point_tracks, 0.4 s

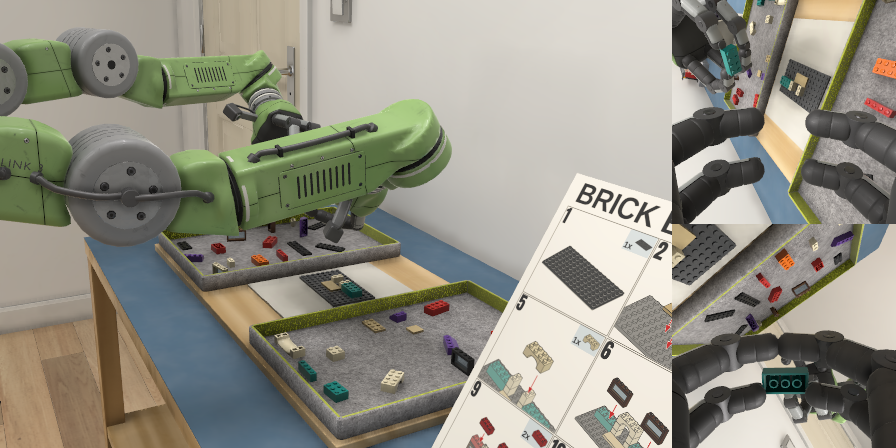R -28 -29 1020, -42 23 88, -85 -44 -29, 0, tips 18 -9 130, 18 4 130, -18 21 130, -18 -20 131. L -64 -78 1151, 32 72 -62, -49 68 54, 24, tips 18 20 131, 18 -20 131, -18 -20 131, -18 20 131. Base. Camera 425, 1 -95 -31
0: (353.4, 177.0, 0.915)
1: (321.1, 205.1, 1.023)
2: (308.6, 198.5, 1.017)
3: (0.018, -0.009, 0.130)
4: (0.018, 0.004, 0.130)
5: (-0.018, 0.021, 0.130)
6: (-0.018, -0.020, 0.131)
10: (273.3, 123.1, 1.225)
11: (287.3, 182.4, 1.162)
12: (300.4, 162.0, 1.139)
13: (0.018, 0.020, 0.131)
14: (0.018, -0.020, 0.131)
15: (-0.018, -0.020, 0.131)
16: (-0.018, 0.020, 0.131)
base: (0.000, 0.000, 0.000)

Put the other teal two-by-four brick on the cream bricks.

0: (350.9, 191.9, 0.963)
1: (319.4, 185.2, 1.074)
2: (308.5, 178.4, 1.065)
3: (0.018, -0.008, 0.129)
4: (0.018, 0.002, 0.128)
5: (-0.018, 0.018, 0.129)
6: (-0.018, -0.016, 0.129)
10: (282.9, 146.7, 1.216)
11: (307.6, 184.2, 1.123)
12: (323.5, 160.1, 1.119)
13: (0.018, 0.021, 0.131)
